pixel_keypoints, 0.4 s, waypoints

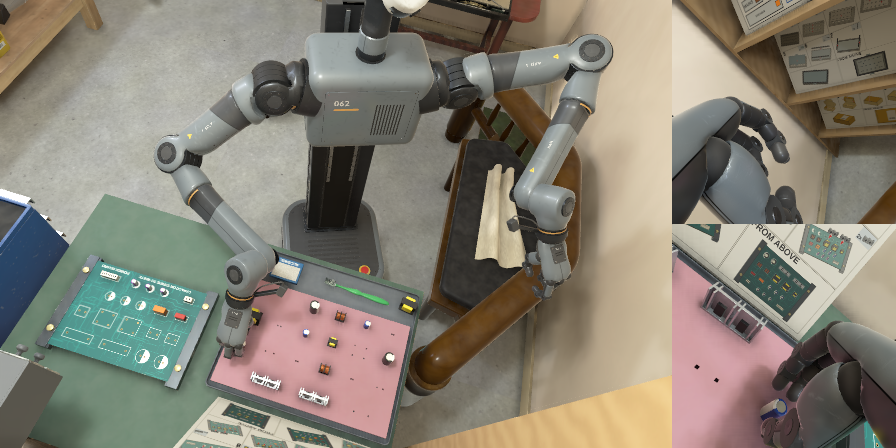R -231 286 1107, -9 49 87, -29 82 -49, 27, tips 17 25 123, 25 68 125, 6 68 125, -13 40 67. L 478 141 1096, -8 50 86, -36 -82 44, 11, tips 17 -28 107, 26 -65 109, 6 -44 75, -13 -40 66. Base. Camera 1164, 8 -49 -87

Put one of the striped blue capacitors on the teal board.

R402652508409664505404683510t500505500i500492500m500491500r500500499 L719554500689575502698595499t500500500i500500500m500500500r500500500 B500500500
